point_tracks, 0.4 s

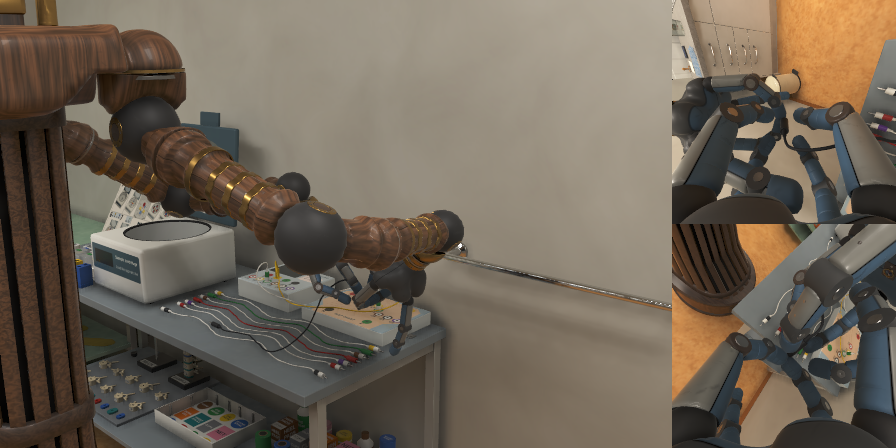R 65 176 1589, -51 58 64, 69 -17 70, 0, tips 0 -8 163, 118 0 176, 0 8 163, -118 0 176. L 47 144 1600, 53 79 -30, -84 54 -4, 44, tips 0 32 179, 32 0 179, 0 -32 179, -32 0 179. Base. Camera 755, -1 -97 -24
0: (395.2, 274.1, 1.512)
1: (361.6, 304.3, 1.582)
2: (367.6, 302.0, 1.596)
3: (0.000, -0.008, 0.163)
4: (0.118, 0.000, 0.176)
5: (0.000, 0.008, 0.163)
6: (-0.118, 0.000, 0.176)
10: (328.1, 244.4, 1.637)
11: (344.2, 295.9, 1.599)
12: (368.6, 280.1, 1.602)
13: (0.000, 0.032, 0.179)
14: (0.032, 0.000, 0.179)
15: (0.000, -0.032, 0.179)
16: (-0.032, 0.000, 0.179)
base: (0.000, 0.000, 0.000)

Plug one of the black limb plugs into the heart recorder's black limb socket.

0: (395.3, 274.1, 1.512)
1: (361.6, 304.3, 1.581)
2: (367.7, 302.0, 1.595)
3: (0.000, 0.009, 0.147)
4: (0.116, 0.000, 0.177)
5: (0.000, -0.018, 0.137)
6: (-0.116, 0.000, 0.177)
10: (328.3, 244.6, 1.636)
11: (346.7, 294.6, 1.599)
12: (366.7, 281.7, 1.601)
13: (0.000, 0.026, 0.179)
14: (0.027, 0.000, 0.179)
15: (0.000, -0.026, 0.179)
16: (-0.026, 0.000, 0.179)
